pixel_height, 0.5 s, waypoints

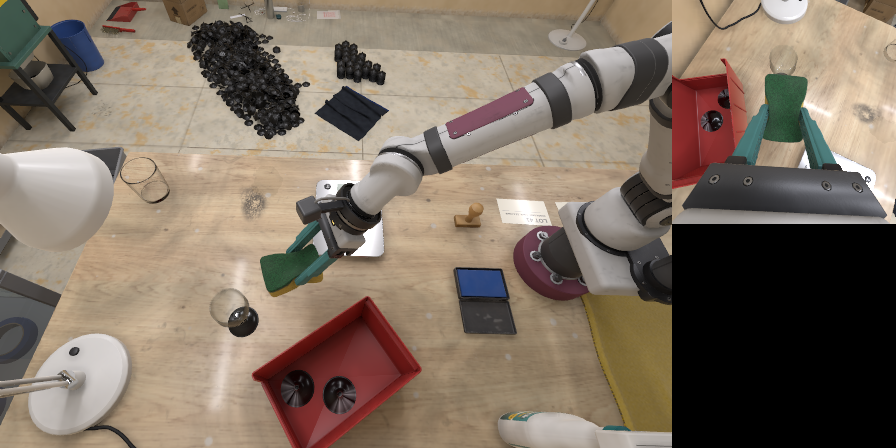R -48 488 204, -55 81 -18, -33 -1 94, 44. Camera 680, 3 87 50, 100 -3 0

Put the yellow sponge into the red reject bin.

R320336191500484497498
